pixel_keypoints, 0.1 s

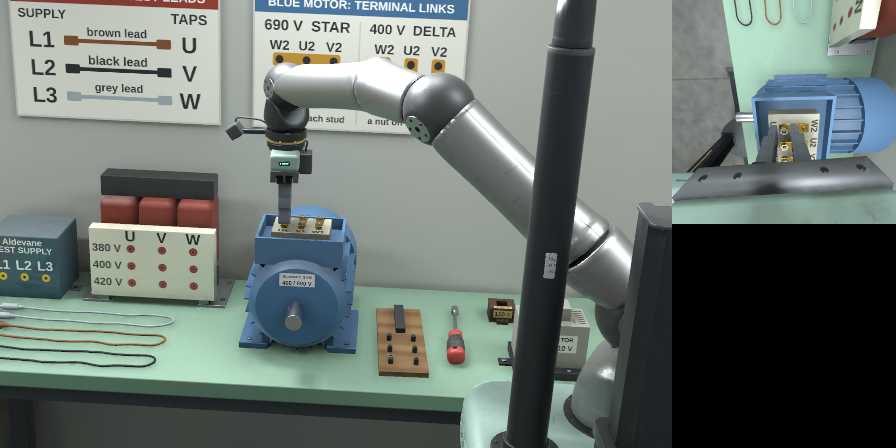R -89 -17 1692, -4 94 33, -1 -33 94, 17. Camera 800, 4 -94 -34

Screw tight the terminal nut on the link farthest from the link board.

R449384500453489501443479499
